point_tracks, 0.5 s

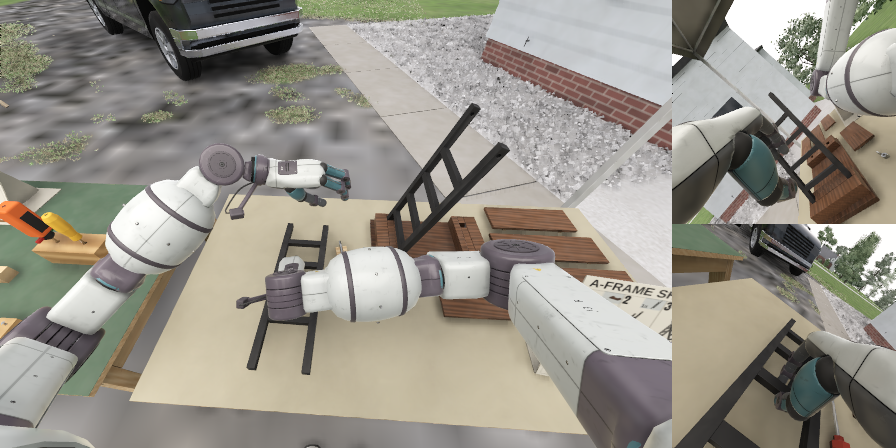R -124 191 727, -1 64 77, -5 -77 64, 12, tips 22 42 153, 29 75 154, 6 73 154. L -11 -67 615, 54 31 79, -84 30 45, 44, tips 21 -26 153, 30 -90 154, 6 -90 154. Base. Head 4 50. Camera 1472, 0 -64 -77
0: (287.4, 267.0, 0.635)
1: (292.9, 292.5, 0.717)
2: (293.5, 282.4, 0.737)
3: (0.022, 0.042, 0.153)
4: (0.029, 0.075, 0.154)
5: (0.006, 0.073, 0.154)
10: (299.3, 173.9, 0.520)
11: (320.2, 200.6, 0.629)
12: (341.3, 191.7, 0.600)
13: (0.021, -0.026, 0.153)
14: (0.030, -0.090, 0.154)
15: (0.006, -0.090, 0.154)
base: (0.000, 0.000, 0.000)
head: (0.061, 0.874)

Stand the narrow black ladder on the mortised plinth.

0: (286.9, 264.8, 0.627)
1: (292.6, 289.1, 0.712)
2: (293.0, 282.7, 0.725)
3: (0.026, 0.065, 0.145)
4: (0.029, 0.060, 0.149)
5: (0.006, 0.065, 0.151)
10: (299.3, 173.9, 0.520)
11: (320.2, 200.6, 0.629)
12: (341.3, 191.6, 0.600)
13: (0.022, -0.026, 0.153)
14: (0.030, -0.089, 0.154)
head: (0.058, 0.876)
